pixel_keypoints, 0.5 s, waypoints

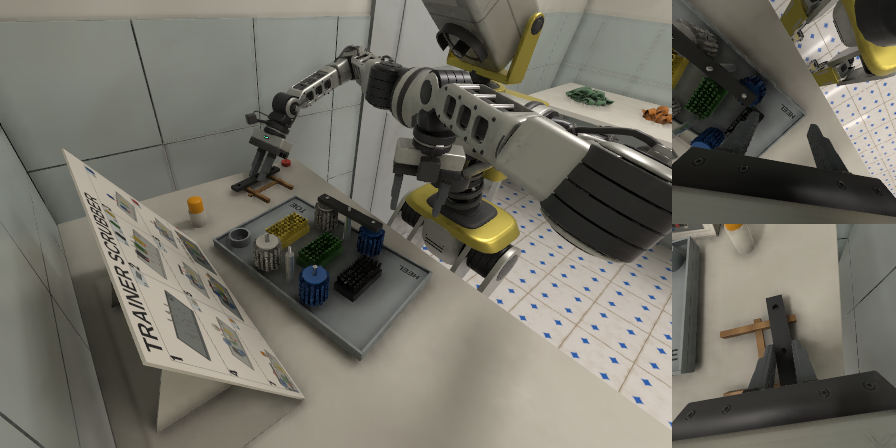R -221 -136 940, -41 91 11, -79 -41 45, 23. L 150 -35 631, -7 78 62, 98 16 -9, 68. Base. Camera 511, 7 -79 -61

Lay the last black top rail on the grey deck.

R435352414426421415420418401 L593384500601477500554466500 B500500500
